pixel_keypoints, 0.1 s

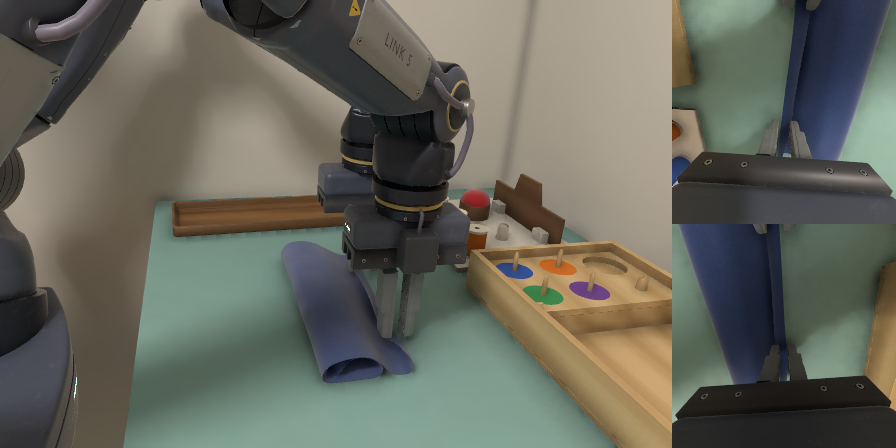R 61 100 569, -5 93 37, 97 -4 22, 11. L 32 45 701, -5 92 38, -97 4 -23, 16. Base. Camera 323, 4 -93 -37

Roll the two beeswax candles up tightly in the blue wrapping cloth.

R573474498542642497582637501 L533410498511550498542547500 B500500500
